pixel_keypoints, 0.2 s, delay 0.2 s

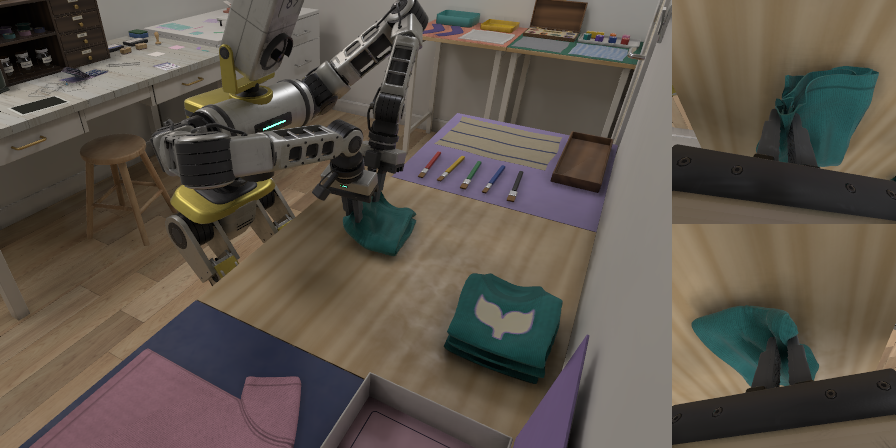R 41 -20 1093, 13 70 70, -88 -25 40, 10. L 88 -69 1177, -15 92 36, 82 32 -47, 10. Base. Camera 660, 1 -83 -56

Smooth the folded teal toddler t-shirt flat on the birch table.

R523410474530474482520469479 L554371480547446486538442482 B500500500
